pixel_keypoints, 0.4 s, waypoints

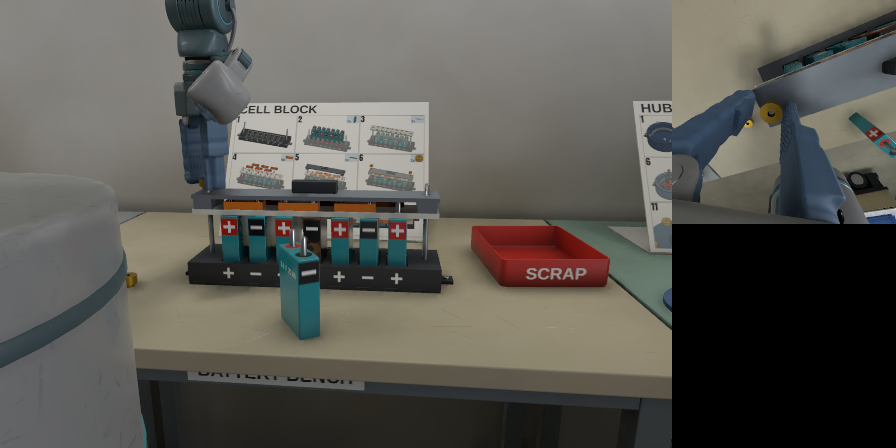R -188 -65 773, 1 97 24, 72 17 -68, 37. Base. Camera 1079, -1 -97 -25

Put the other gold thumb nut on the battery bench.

R363315492374431503361440481 B500500500
